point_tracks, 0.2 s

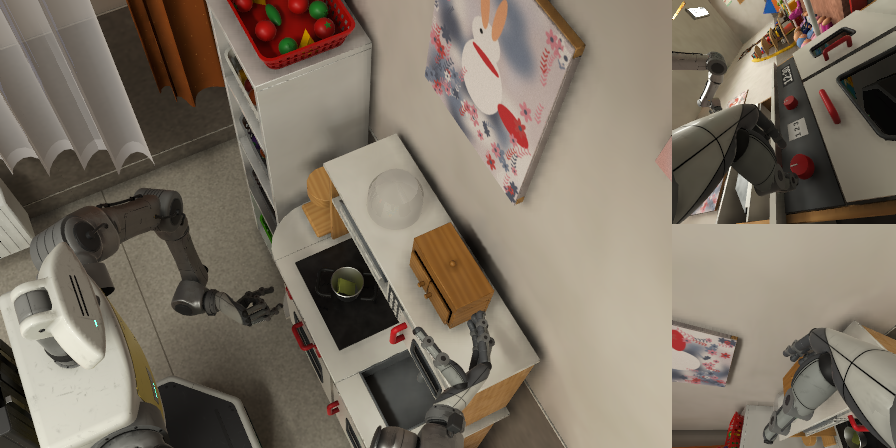R 198 176 1310, -30 -89 34, 88 -12 46, 104, tips 9 -10 133, 25 112 135, 7 113 135, -11 113 131. L -168 202 2033, 90 -39 20, -42 -64 64, 26, tips 14 -21 134, 16 -80 136, 7 -47 80, -11 -43 71. Camera 2450, -1 -47 -88
0: (475.4, 392.7, 1.269)
1: (420.3, 332.0, 1.281)
2: (478.7, 318.8, 1.338)
3: (0.009, -0.010, 0.133)
4: (0.025, 0.112, 0.135)
5: (0.007, 0.113, 0.135)
6: (-0.011, 0.113, 0.131)
10: (230.7, 317.2, 2.009)
11: (269.1, 292.4, 2.048)
12: (275.4, 304.5, 2.018)
13: (0.014, -0.021, 0.134)
14: (0.016, -0.080, 0.136)
15: (0.007, -0.047, 0.080)
16: (-0.011, -0.043, 0.071)

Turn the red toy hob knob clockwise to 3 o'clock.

0: (475.4, 392.6, 1.269)
1: (420.2, 332.0, 1.282)
2: (478.7, 318.8, 1.338)
10: (230.6, 317.3, 2.009)
11: (269.0, 292.5, 2.047)
12: (275.4, 304.7, 2.018)
15: (0.007, -0.047, 0.079)
